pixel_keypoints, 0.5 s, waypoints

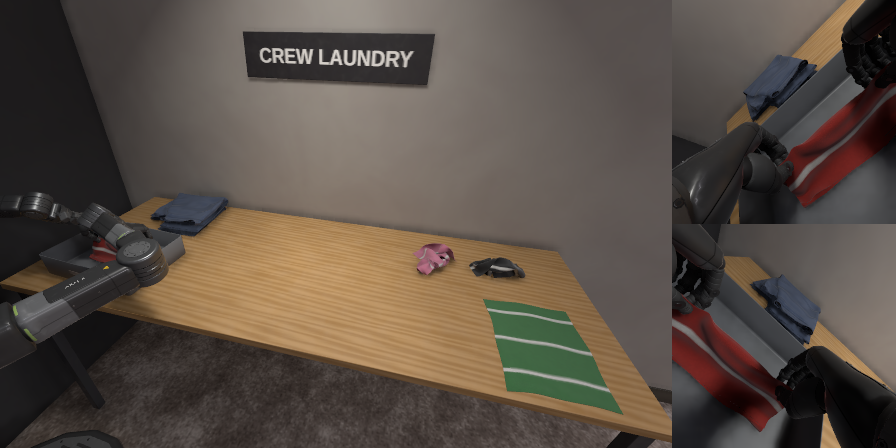R -723 90 1117, -1 84 54, 16 -53 83, 0, tips 18 46 121, 23 61 126, 3 58 125, -12 53 122, -28 55 109. L -905 59 1164, 0 85 53, -43 48 -76, 0, tips 19 -47 121, 19 -62 126, 5 -56 125, -12 -52 122, -28 -53 109. Base. Camera 733, 2 -87 -50

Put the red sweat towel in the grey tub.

R305497550312540545316535544t501523488i497480491m501491496r500500500l500500500 L264484548273526543279522543t500476487i501523491m500509496r500500500l500499500 B500500500
